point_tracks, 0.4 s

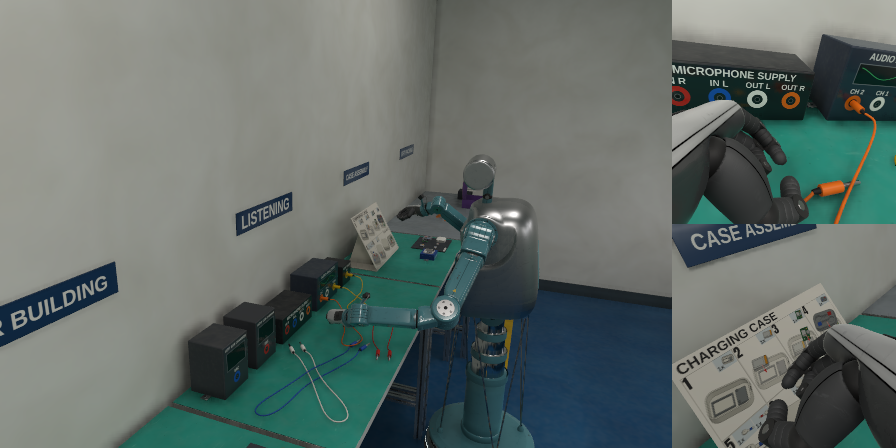R 311 -25 2494, -84 55 3, -13 -26 96, 7, tips 18 31 106, 18 63 108, 6 44 74. L 21 368 1863, 19 43 88, 96 8 -25, 7, tips 17 -31 107, 18 -63 108, 7 -44 74. Base. Camera 1710, 1 -97 -26
0: (416.5, 205.2, 2.490)
1: (397.2, 218.8, 2.481)
2: (395.8, 217.5, 2.507)
3: (0.018, 0.031, 0.106)
4: (0.018, 0.063, 0.108)
5: (0.006, 0.044, 0.074)
10: (334.5, 311.8, 1.758)
11: (344.2, 320.8, 1.860)
12: (337.2, 319.9, 1.867)
13: (0.017, -0.031, 0.107)
14: (0.018, -0.063, 0.108)
15: (0.007, -0.044, 0.074)
base: (0.000, 0.000, 0.000)

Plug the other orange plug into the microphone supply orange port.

0: (416.5, 205.2, 2.491)
1: (397.2, 218.9, 2.481)
2: (395.8, 217.5, 2.507)
3: (0.018, 0.031, 0.107)
5: (0.005, 0.044, 0.074)
10: (337.4, 307.6, 1.799)
11: (345.7, 321.8, 1.891)
12: (339.0, 320.9, 1.898)
14: (0.017, -0.063, 0.108)
15: (0.007, -0.044, 0.073)
